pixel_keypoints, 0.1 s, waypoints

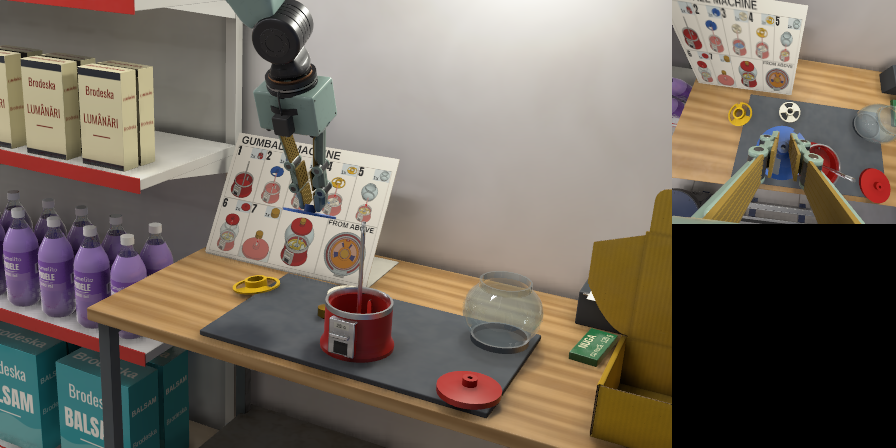R -45 -53 1687, 13 79 60, 89 18 -42, 20. Camera 789, 4 -94 -33

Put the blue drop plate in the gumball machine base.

R500377463495447472506449480
